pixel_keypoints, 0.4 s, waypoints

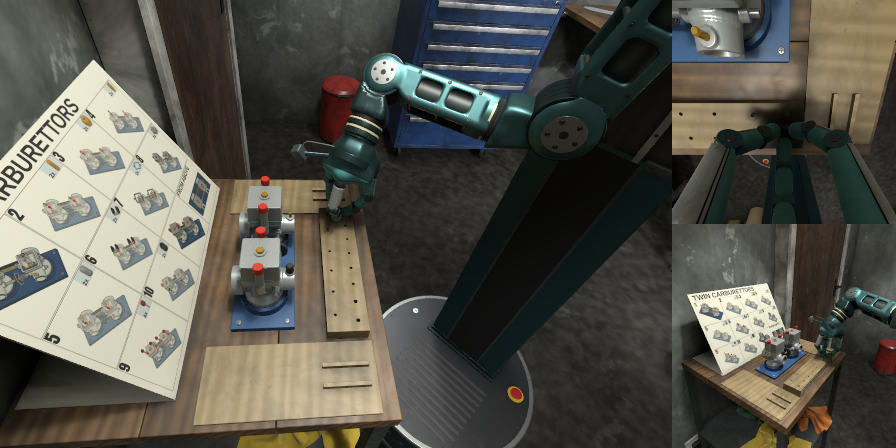R 8 -27 693, -18 69 70, 42 -59 69, 10, tips 0 -14 152, 13 7 152, -9 5 151. Base. Camera 520, 8 -69 -72

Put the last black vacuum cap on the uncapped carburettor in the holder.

R517392486502475492505466483t500503499i495497498m502499500 B500500500
